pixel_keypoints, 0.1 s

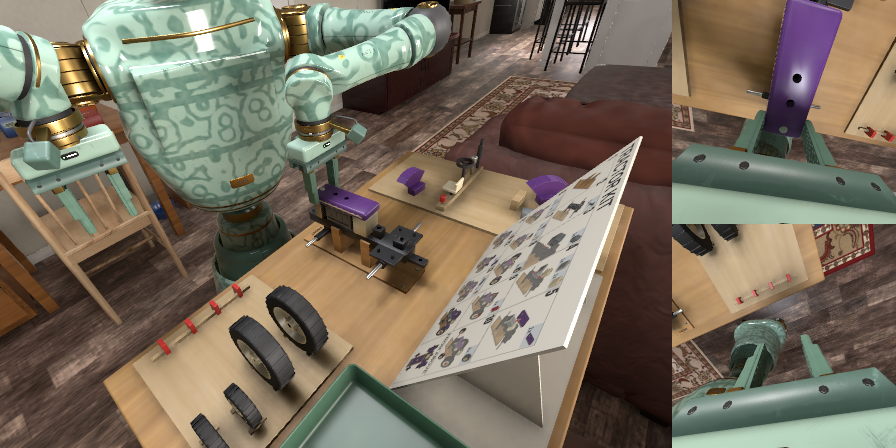R -339 -13 501, 10 78 61, -77 45 -45, 47. L -25 -68 682, 10 78 62, -65 52 -56, 50. Base. Camera 498, -9 -78 -61

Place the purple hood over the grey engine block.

R227374500 L479366501472464494500436507 B500500500
